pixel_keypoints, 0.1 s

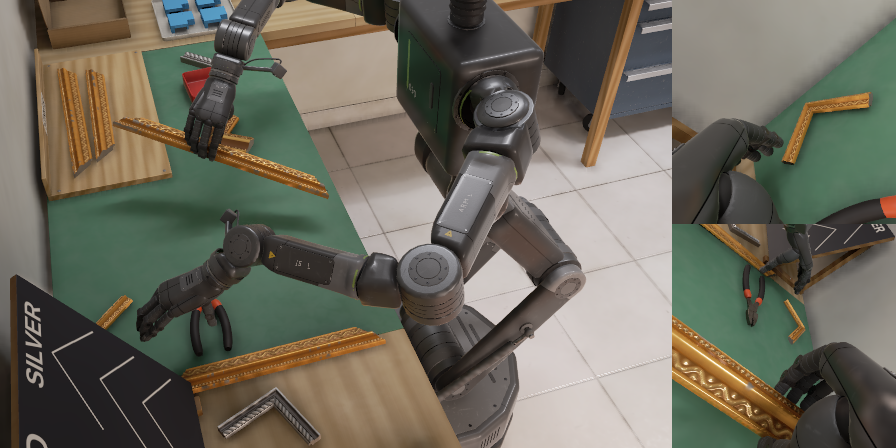R -253 -157 1577, -25 75 61, -16 59 -79, 40, tips 16 18 125, 22 73 125, 4 72 125, -12 72 121, -28 68 109. L -277 173 1345, -18 75 64, 95 -2 30, 96, tips 15 12 123, 21 -106 124, 4 -106 125, -13 -107 121, -28 -104 102. Base. Camera 1109, 0 -73 -69

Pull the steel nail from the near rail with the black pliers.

R384302500376367496365379503t501540486i499477493m500486496r500495499l500500500 L346573500t500500500m500500500r500501500l500500500 B500500500
